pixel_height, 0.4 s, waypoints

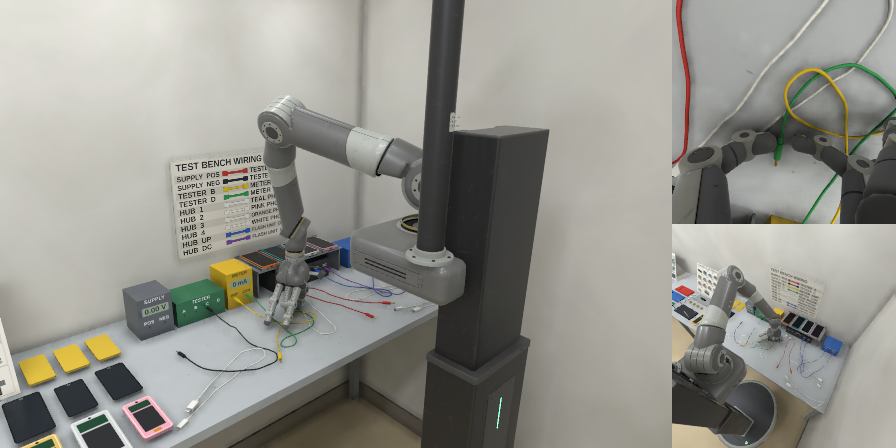R -125 716 1367, -2 100 -5, -35 -5 -93, 17, tips 0 -21 158, 30 124 157, 0 19 160, -30 125 157. Base. Camera 721, 0 30 96, 100 -1 0

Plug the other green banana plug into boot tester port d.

R295310003500500500491t500505500i500500500m500495500r500501500 B500500500
